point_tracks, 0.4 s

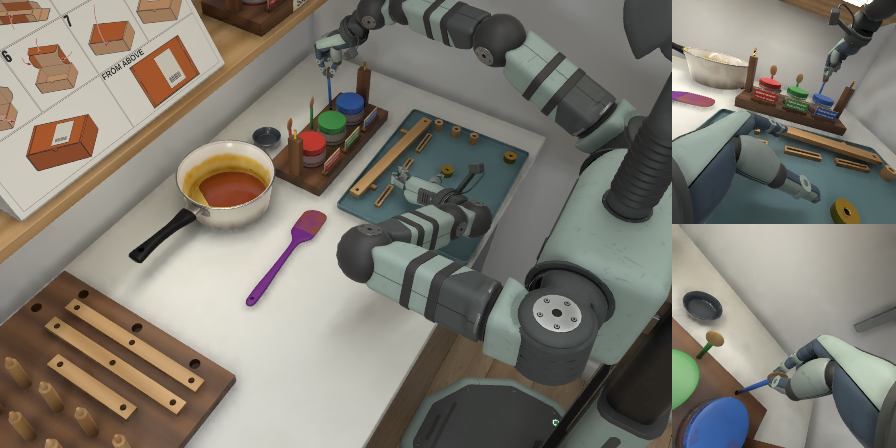R -17 -347 1414, -3 66 76, -86 -41 32, 0, tips 13 34 104, 14 46 105, 6 38 53, -8 36 47. L 178 -106 1319, 9 -42 90, 99 12 -5, 79, tips 12 7 104, 19 -82 106, 6 -86 105, -8 -34 55. Base. Camera 971, 3 -65 -76
0: (328.3, 23.9, 1.324)
1: (331.1, 72.6, 1.411)
2: (323.7, 69.7, 1.418)
3: (0.013, 0.034, 0.104)
4: (0.014, 0.046, 0.105)
5: (0.006, 0.038, 0.053)
6: (-0.008, 0.036, 0.047)
10: (420.5, 194.8, 1.211)
11: (441.8, 175.8, 1.317)
12: (395.6, 170.6, 1.321)
13: (0.012, 0.007, 0.104)
14: (0.019, -0.082, 0.106)
15: (0.006, -0.086, 0.105)
16: (-0.008, -0.034, 0.055)
base: (0.000, 0.000, 0.000)

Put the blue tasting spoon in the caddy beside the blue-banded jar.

0: (328.8, 25.9, 1.327)
1: (331.6, 74.3, 1.414)
2: (324.1, 71.4, 1.421)
3: (0.014, 0.041, 0.102)
4: (0.014, 0.039, 0.102)
10: (420.5, 194.8, 1.211)
11: (442.0, 175.8, 1.316)
12: (395.5, 170.6, 1.321)
13: (0.013, 0.007, 0.105)
14: (0.020, -0.086, 0.105)
